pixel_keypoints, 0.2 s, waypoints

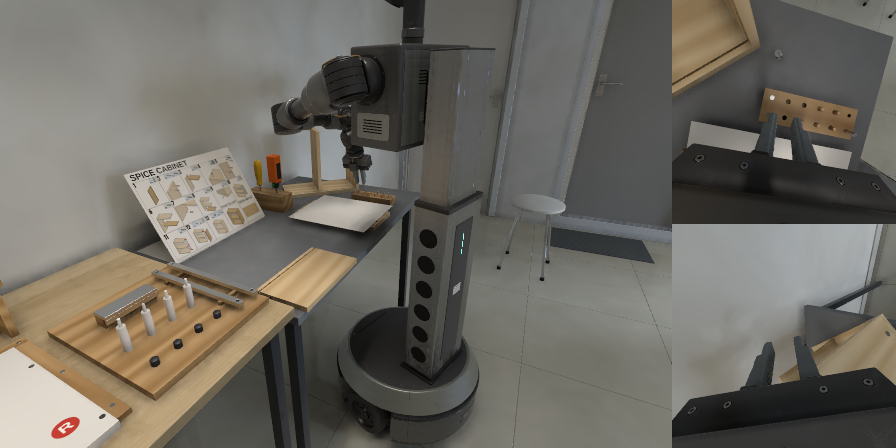R 76 -529 1749, -75 43 50, 56 82 13, 28. L 104 -183 1514, 19 73 65, 88 17 -45, 20. Base. Camera 1279, -3 -91 -40

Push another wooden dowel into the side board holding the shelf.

R534316500 L527404496535441496526439496
